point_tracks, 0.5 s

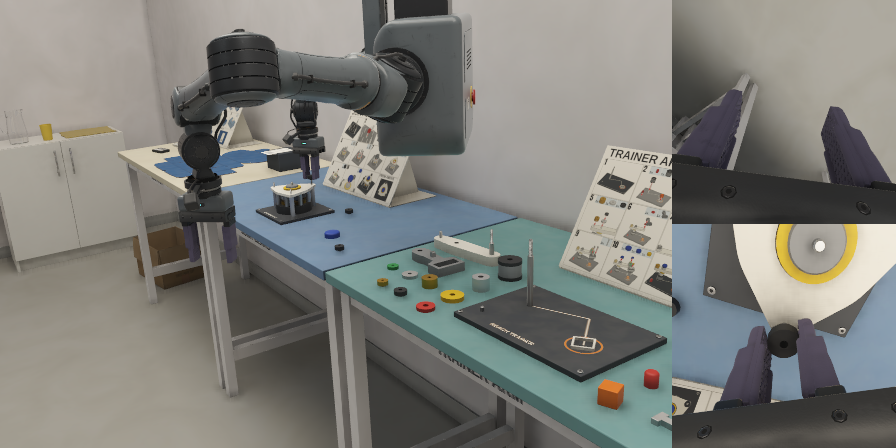R -80 -157 2174, 7 95 30, -86 -9 51, 25. L -238 59 1313, 7 95 30, -96 -1 26, 67. Base. Camera 601, -7 -95 -30
0: (307.0, 137.0, 2.138)
1: (316.0, 174.4, 2.162)
2: (304.3, 173.6, 2.185)
10: (203.9, 193.8, 1.277)
11: (191.5, 253.1, 1.324)
12: (232.8, 254.1, 1.301)
base: (0.000, 0.000, 0.000)

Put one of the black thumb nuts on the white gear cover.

0: (307.2, 138.3, 2.140)
1: (313.0, 175.5, 2.170)
2: (307.7, 175.1, 2.181)
10: (204.0, 193.9, 1.277)
11: (191.6, 253.1, 1.324)
12: (232.8, 254.1, 1.301)
